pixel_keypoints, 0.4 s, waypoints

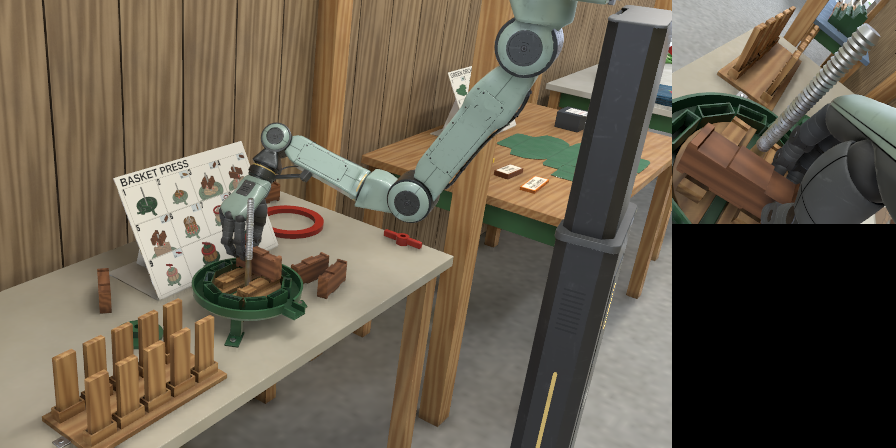R -207 58 1754, -7 92 39, -60 28 -75, 20, tips 20 35 148, 31 74 150, 9 75 150, -14 51 67. Base. Camera 930, 8 -91 -41

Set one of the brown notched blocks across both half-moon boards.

R410471502413540499405545505t503527491i498486495m499487495r500500500
